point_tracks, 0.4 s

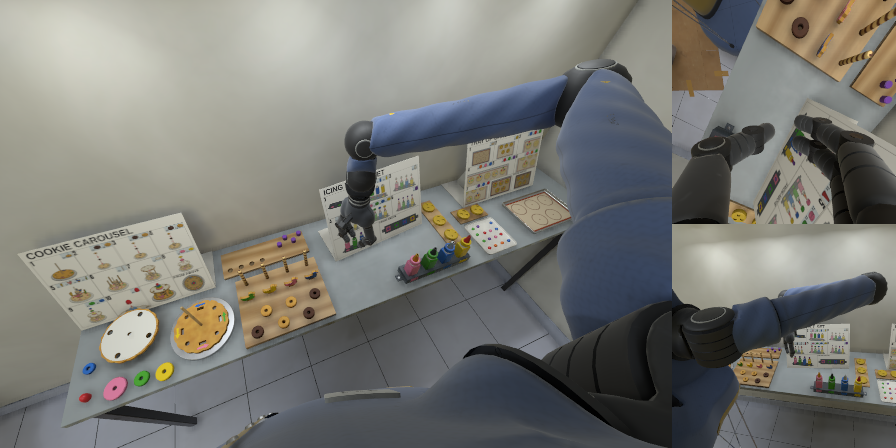R 64 49 868, 0 64 77, -75 -51 42, 24, tips 0 -23 177, 15 23 178, -15 23 178. Base. Head -15 50. Camera 885, 0 -64 -77
0: (356.6, 213.7, 0.775)
1: (359.6, 241.4, 0.859)
2: (349.3, 234.3, 0.877)
3: (0.000, -0.023, 0.177)
4: (0.015, 0.023, 0.178)
5: (-0.015, 0.023, 0.178)
base: (0.000, 0.000, 0.000)
head: (-0.260, 0.873)

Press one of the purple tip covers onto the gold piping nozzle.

0: (318.9, 210.6, 0.809)
1: (325.3, 237.3, 0.893)
2: (315.8, 230.9, 0.911)
3: (0.000, -0.024, 0.177)
5: (-0.015, 0.022, 0.178)
head: (-0.257, 0.874)
